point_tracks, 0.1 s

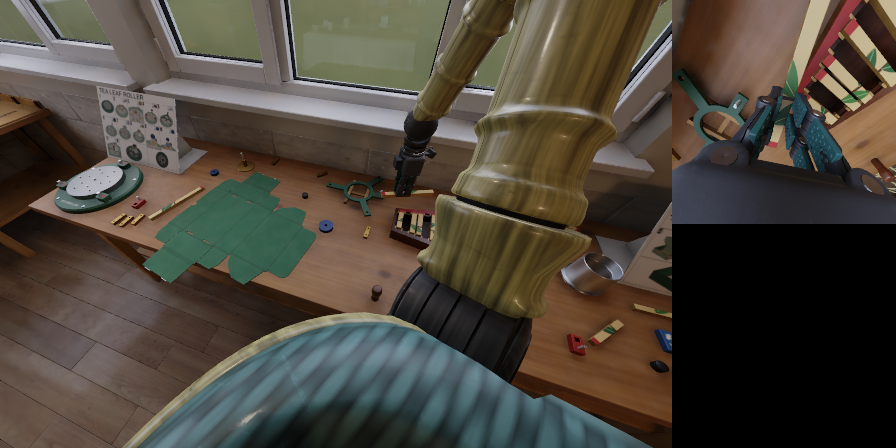R 228 -118 822, 0 65 76, 6 75 -65, 16. Base. Head -46 49. Camera 1394, 0 -65 -76
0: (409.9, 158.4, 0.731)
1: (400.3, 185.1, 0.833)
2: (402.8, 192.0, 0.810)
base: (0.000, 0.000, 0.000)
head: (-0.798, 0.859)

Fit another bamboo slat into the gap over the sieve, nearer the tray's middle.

0: (427.4, 163.1, 0.715)
1: (417.4, 190.5, 0.815)
2: (416.8, 196.2, 0.796)
